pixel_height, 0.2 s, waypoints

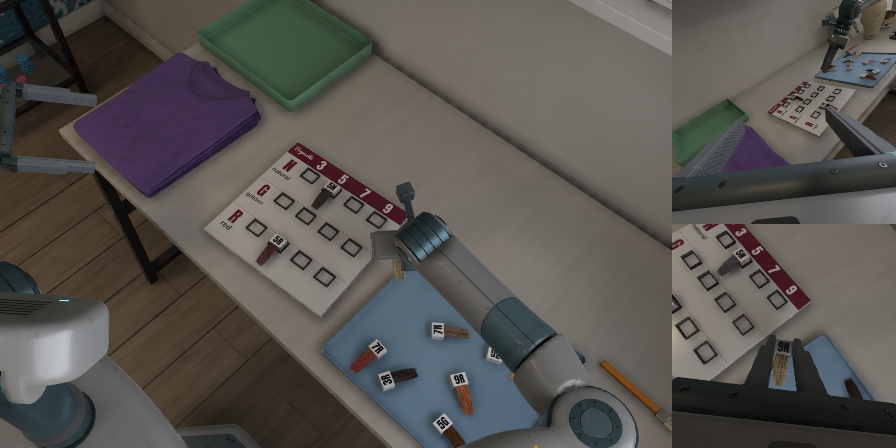R 136 1025 604, -4 88 48, 100 0 8, 27. L -419 845 724, 92 34 18, 14 14 -98, 128. Base. Camera 1103, 2 84 54, 100 -2 0

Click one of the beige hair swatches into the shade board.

R386222076501546500473 L088132258500500500500 B500500500
